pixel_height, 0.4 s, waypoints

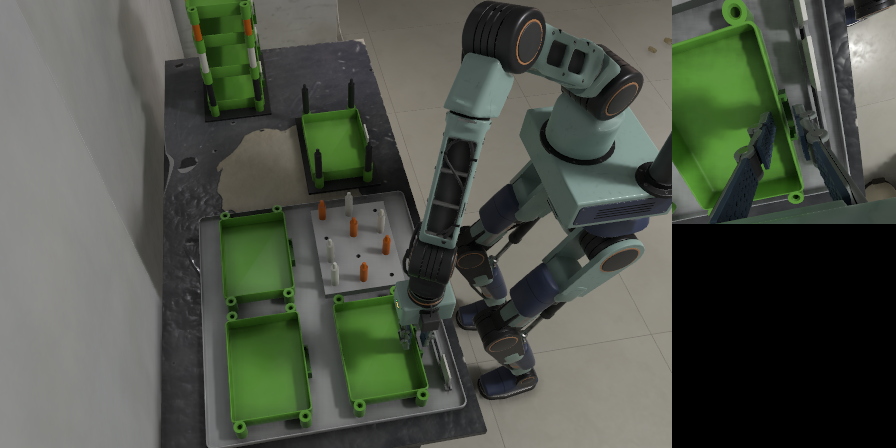R 144 1086 541, 0 100 1, 99 0 17, 26. Base. Camera 1128, -1 80 60, 100 1 0

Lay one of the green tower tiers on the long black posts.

R414339033500500499500 B500500500
